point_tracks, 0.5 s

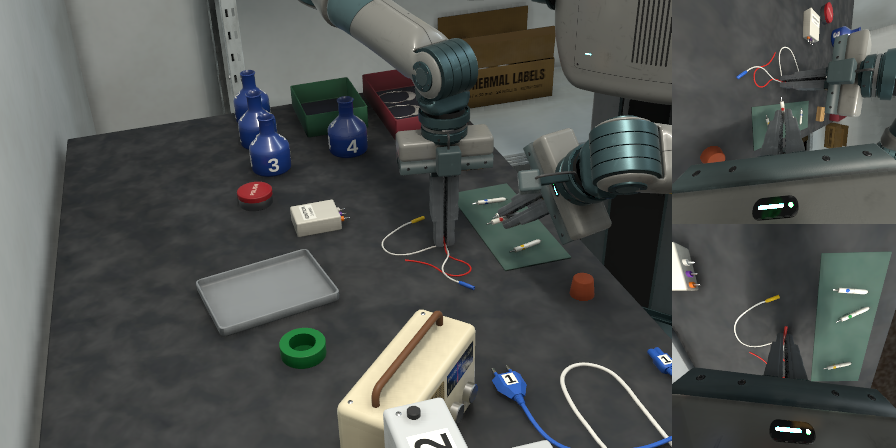R 159 17 1246, 6 86 51, 100 -9 2, 4. L 240 -12 1154, -28 24 93, -34 -93 14, 6. Camera 1488, -7 -85 -52
0: (443.0, 162.2, 1.185)
1: (434.6, 235.6, 1.246)
2: (451.1, 234.1, 1.247)
10: (556.9, 190.0, 1.043)
11: (507.3, 205.6, 1.156)
12: (514.4, 223.2, 1.152)

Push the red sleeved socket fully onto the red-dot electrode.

0: (443.8, 165.1, 1.187)
1: (437.1, 237.9, 1.249)
2: (450.6, 236.6, 1.250)
10: (556.8, 190.0, 1.042)
11: (508.2, 207.8, 1.155)
12: (513.6, 221.4, 1.153)
